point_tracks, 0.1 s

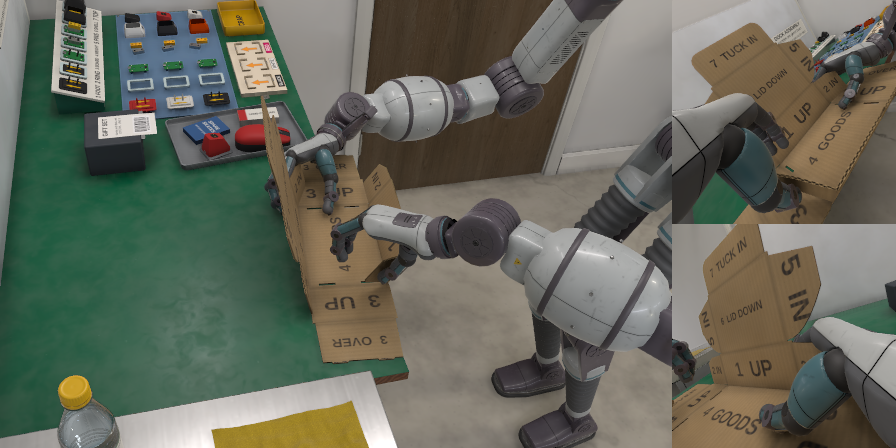R -56 -37 1381, 6 95 -31, -89 -9 -44, 60, tips 32 20 153, 30 101 155, 6 100 155. L 52 63 1211, -37 58 72, 83 56 -3, 57, tips 21 -18 154, 30 -96 155, 6 -96 154. Base. Camera 1731, 6 -73 -68
0: (303.5, 148.0, 1.418)
1: (324.8, 206.3, 1.399)
2: (287.3, 202.2, 1.364)
3: (0.032, 0.020, 0.153)
4: (0.030, 0.101, 0.155)
5: (0.006, 0.100, 0.155)
10: (395.5, 218.7, 1.125)
11: (383.8, 272.7, 1.210)
12: (346.5, 247.2, 1.212)
13: (0.021, -0.018, 0.154)
14: (0.030, -0.096, 0.155)
15: (0.006, -0.096, 0.154)
base: (0.000, 0.000, 0.000)

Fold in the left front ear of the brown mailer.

0: (304.3, 150.8, 1.422)
1: (326.3, 209.4, 1.405)
2: (286.8, 204.9, 1.366)
3: (0.022, 0.015, 0.153)
4: (0.030, 0.099, 0.155)
10: (391.2, 202.6, 1.138)
11: (383.0, 257.0, 1.223)
12: (348.6, 231.6, 1.233)
13: (0.021, -0.021, 0.154)
